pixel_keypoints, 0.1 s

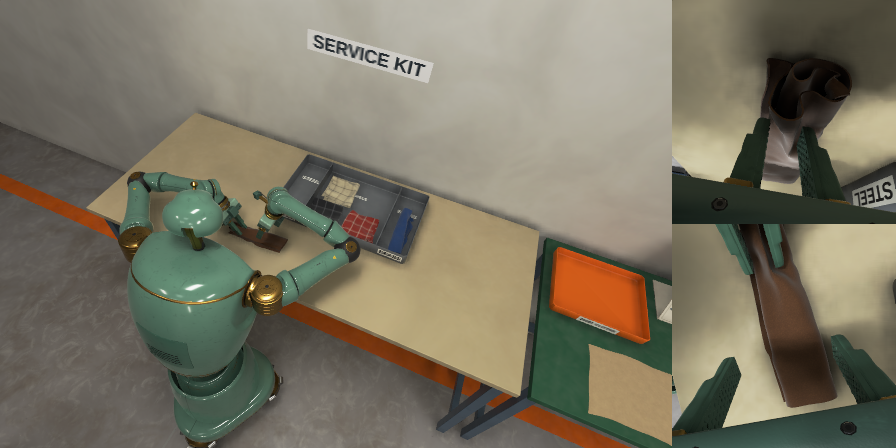R -272 15 1485, -38 46 80, 40 -70 60, 80. L -383 21 1555, 44 71 55, 41 -70 58, 26. Base. Camera 1287, 7 -62 -78

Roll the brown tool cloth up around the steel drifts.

R437482500 L386473501408496504400513496 B500500500
